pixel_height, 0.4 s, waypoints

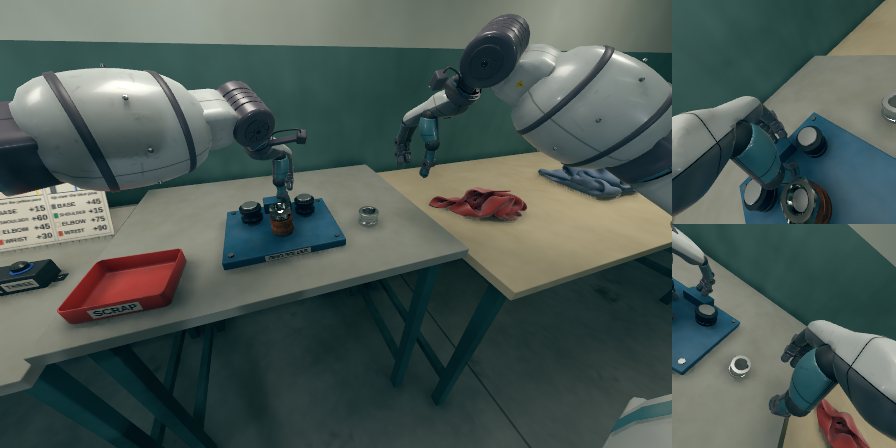R 193 205 578, -1 100 0, -35 -1 94, 66, tips 21 15 153, 30 101 155, 6 102 154. L -142 289 588, 0 100 7, 0 7 -100, 53, tips 28 -26 152, 30 -99 155, 6 -99 154. Camera 397, 0 56 83, 100 0 0

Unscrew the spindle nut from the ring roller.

R412162192500500500501t501500500i500500500m500501500 L275197108501515500510t489511501i500501500m500499500
